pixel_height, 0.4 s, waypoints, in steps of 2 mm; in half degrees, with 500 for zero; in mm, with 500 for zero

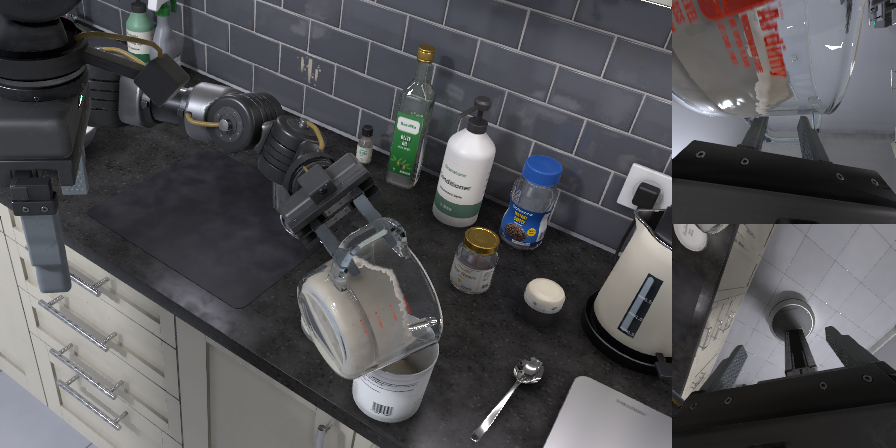R -177 339 417, 0 100 0, 18 0 -98, 110. L 82 469 572, 45 1 -89, 74 -56 37, 40. Camera 1679, 6 61 79, 100 -10 0

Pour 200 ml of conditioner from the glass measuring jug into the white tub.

R062223670500500500500 L366247606500500500540
